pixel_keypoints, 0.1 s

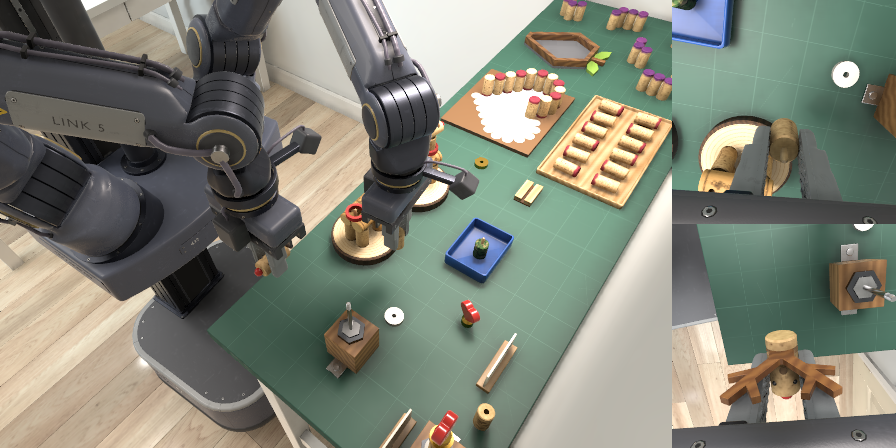R -84 46 615, 8 63 78, 75 47 -46, 21. L 90 15 715, 8 63 77, -56 67 -49, 21. Base. Camera 685, -8 -63 -77

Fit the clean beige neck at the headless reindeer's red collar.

R414458500429546492439558508 L541383491537481499545468486
